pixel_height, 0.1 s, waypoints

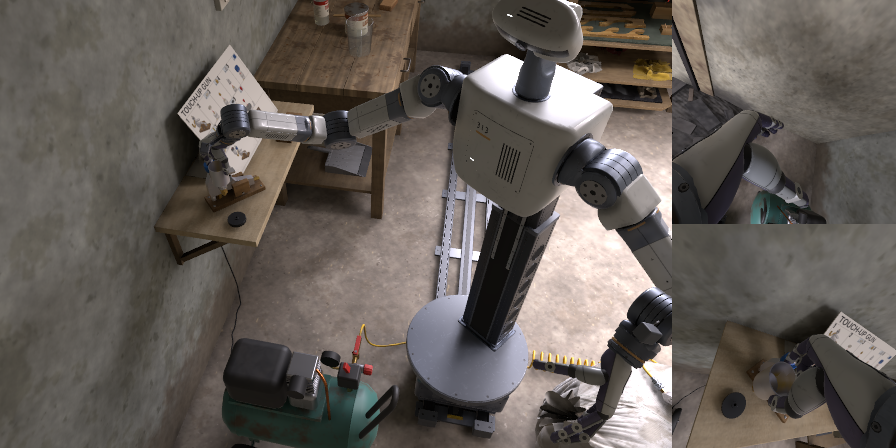R -378 1008 1146, 1 100 1, -82 0 57, 30, tips 14 15 125, 14 76 125, 6 45 63, -10 43 56, -22 41 51. L 328 863 373, -88 47 10, -15 -46 87, 96, tips 15 12 123, 21 -106 124, 4 -106 125, -13 -107 122, -28 -104 102. Base. Camera 1215, -3 74 67, 100 3 0

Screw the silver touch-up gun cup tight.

R216167206499523501485t505516498i503486498m500500500r500500500l501499500 L549399352500499499500 B500500500
